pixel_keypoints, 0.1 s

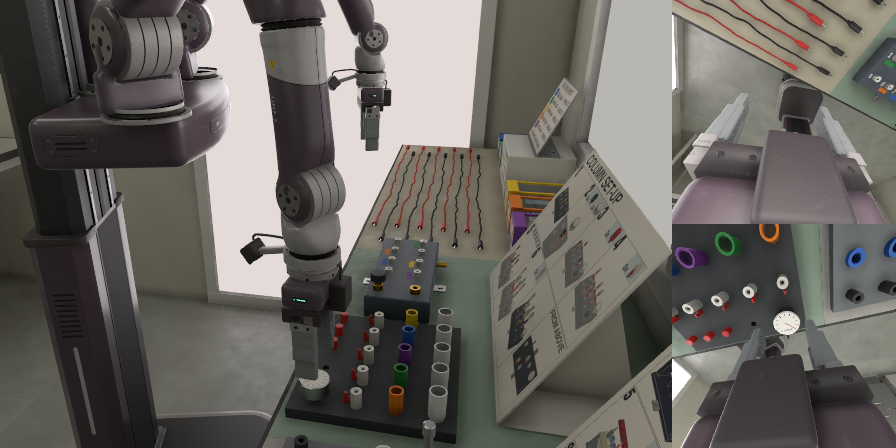R -27 170 733, 1 92 38, -28 37 -88, 58. L 76 -194 1287, 0 92 38, 6 38 -92, 94. Base. Camera 1297, -1 -92 -38

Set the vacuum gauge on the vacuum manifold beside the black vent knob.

R473575494483672495468725493 L533294500535382500529364500
